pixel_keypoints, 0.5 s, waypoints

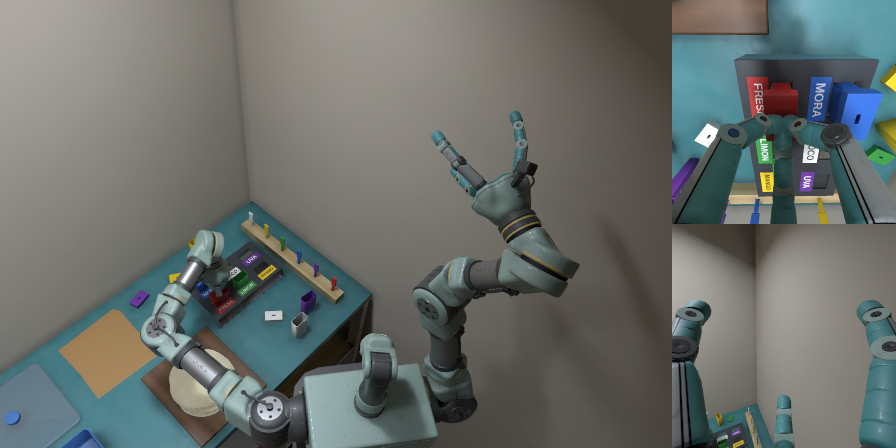R 225 -133 855, -34 -83 43, 77 1 64, 142, tips 0 -82 147, 71 41 147, -71 41 147. L -379 209 1641, -7 63 77, -98 -20 8, 0, tips 0 5 146, 5 -4 146, -6 -4 146. Base. Camera 1533, 7 -64 -76

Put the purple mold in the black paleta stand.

R666466500i500500500m500500500 L377566454371596457392603455t500527501i523488501m478488501 B500500500
